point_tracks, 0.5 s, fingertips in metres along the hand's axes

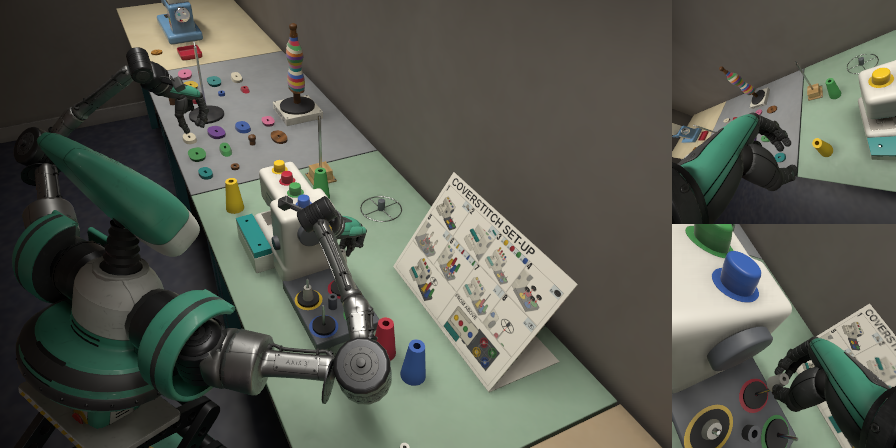R 14 69 1285, 2 77 64, 58 -53 62, 12, tips 15 32 124, 24 59 126, 6 59 125, -10 43 56, -22 42 50. L -372 -257 1414, 0 78 63, -59 51 -63, 29, tips 15 -25 124, 23 -68 125, 7 -68 125, -10 -40 66, -21 -39 60. Base. Camera 1008, 0 -77 -63
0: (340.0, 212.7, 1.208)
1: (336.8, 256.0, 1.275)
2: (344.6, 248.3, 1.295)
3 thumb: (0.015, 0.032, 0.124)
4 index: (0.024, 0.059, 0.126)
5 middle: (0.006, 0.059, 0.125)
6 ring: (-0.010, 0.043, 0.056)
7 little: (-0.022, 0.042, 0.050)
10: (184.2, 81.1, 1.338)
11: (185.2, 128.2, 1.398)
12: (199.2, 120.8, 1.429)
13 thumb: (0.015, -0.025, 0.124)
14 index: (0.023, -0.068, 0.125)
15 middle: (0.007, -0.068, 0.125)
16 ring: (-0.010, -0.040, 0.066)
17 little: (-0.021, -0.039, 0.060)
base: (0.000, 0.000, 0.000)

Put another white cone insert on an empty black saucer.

0: (338.0, 214.5, 1.204)
1: (335.9, 256.7, 1.273)
2: (340.9, 251.9, 1.286)
3 thumb: (0.017, 0.048, 0.119)
4 index: (0.022, 0.050, 0.123)
5 middle: (0.006, 0.052, 0.122)
10: (184.3, 81.2, 1.338)
11: (185.3, 128.3, 1.398)
12: (199.3, 120.9, 1.429)
14 index: (0.023, -0.069, 0.125)
16 ring: (-0.010, -0.039, 0.066)
